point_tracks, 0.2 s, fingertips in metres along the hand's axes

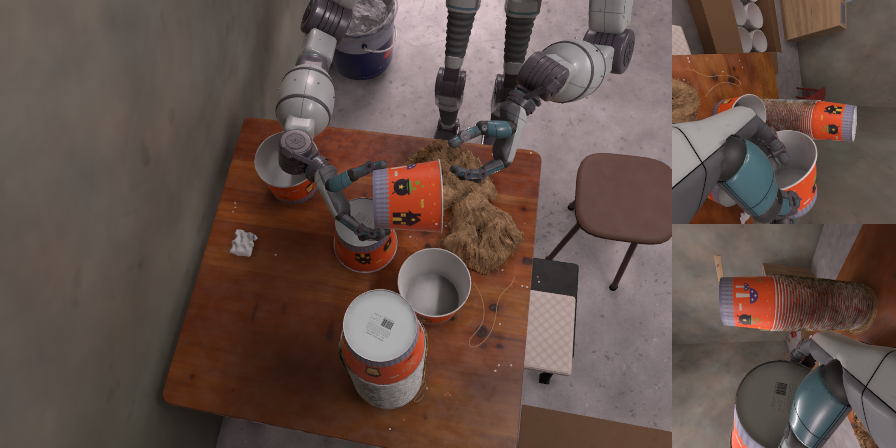R 98 -55 1409, 89 -1 -45, 5 99 9, 119, tips 10 -16 149, 30 131 148, 5 132 148. L 262 -143 1356, -95 27 -14, -21 -92 -33, 39, tips 21 -27 153, 30 -86 155, 6 -87 155. Camera 1619, -10 -40 -91
0: (330.9, 199.5, 1.463)
1: (377.8, 166.5, 1.403)
2: (380.8, 229.5, 1.415)
3 thumb: (0.010, -0.016, 0.149)
4 index: (0.030, 0.131, 0.148)
5 middle: (0.005, 0.132, 0.148)
10: (510.1, 141.3, 1.374)
11: (456.4, 142.3, 1.346)
12: (460.6, 169.0, 1.366)
13 thumb: (0.021, -0.027, 0.153)
14 index: (0.030, -0.086, 0.155)
15 middle: (0.006, -0.087, 0.155)

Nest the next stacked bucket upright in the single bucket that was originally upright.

3 thumb: (0.010, -0.014, 0.149)
4 index: (0.030, 0.128, 0.149)
5 middle: (0.005, 0.131, 0.148)
10: (507.3, 143.8, 1.375)
11: (453.4, 145.5, 1.350)
12: (457.4, 170.6, 1.369)
13 thumb: (0.021, -0.029, 0.153)
15 middle: (0.005, -0.087, 0.155)
